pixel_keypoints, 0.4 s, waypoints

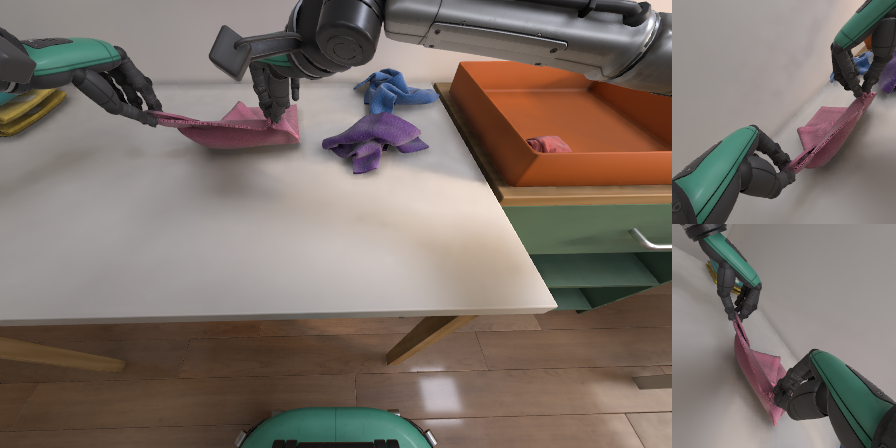R -100 -178 379, -20 35 91, -61 -78 16, 0, tips 15 40 125, 22 51 126, 5 52 126, -12 51 120, -28 49 109. L -291 -173 376, 11 30 95, -28 92 -26, 0, tips 17 -39 125, 21 -54 126, 8 -53 127, -13 -48 122, -27 -49 109. Base. Head 0 32. Camera 1088, 0 -60 -80

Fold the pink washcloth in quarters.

R436273517443386510436372511t505536481i496478489m500488494r500500500 L232281517316389509322374510t503464481i498523489m497513493r500500500l500499500 B500500500
